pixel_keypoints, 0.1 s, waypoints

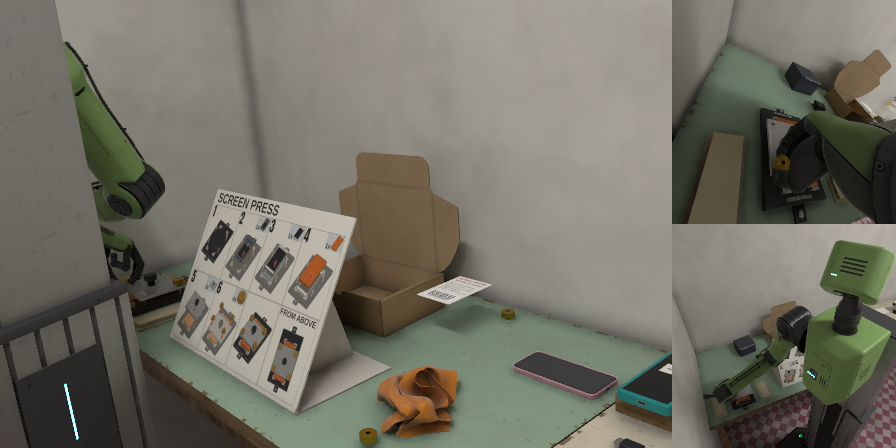R -480 123 1568, 11 96 27, 98 -15 13, 21, tips 15 30 124, 24 66 125, 6 66 125, -10 43 55. Base. Camera 528, -10 -96 -26

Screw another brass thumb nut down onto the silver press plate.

R277504500278583500299578500t500499500i500501500m500501500r500500500 B500500500
